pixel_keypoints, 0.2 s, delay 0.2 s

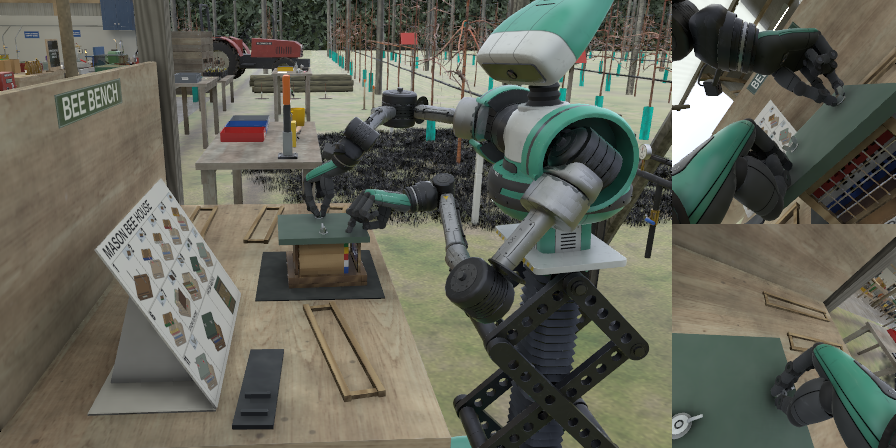R -40 -29 1444, -1 95 30, -82 -18 54, 0, tips 12 39 123, 23 46 122, 7 62 126, -10 43 56, -22 42 51. L 37 13 1347, -62 78 -1, 77 61 18, 0, tips 21 -44 80, 16 -52 126, 6 -44 75, -10 -40 66, -23 -38 60. Base. Camera 547, 0 -95 -30

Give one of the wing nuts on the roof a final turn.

R482407500486481500480479501t518532483i497493497m497475485r500500500l500500500 L548449501518516501511508501t500500500i501508497m500500500r500500500l500500500 B500500500
